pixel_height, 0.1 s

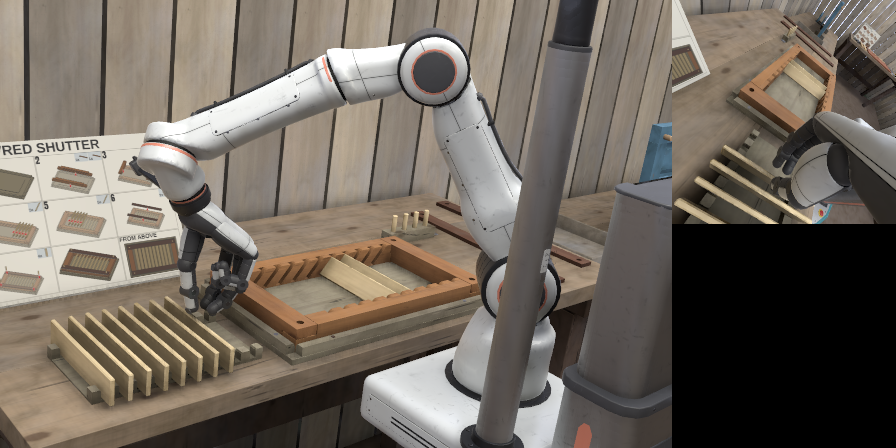R -157 637 1356, -13 99 -10, 76 17 62, 13, tips 21 49 177, 33 84 179, 9 83 178, -14 57 94, -30 55 85. Base. Camera 725, 4 33 94, 99 -11 0

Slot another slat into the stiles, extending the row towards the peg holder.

R202300089500500500499t500501500r500500499l500500500 B500500500
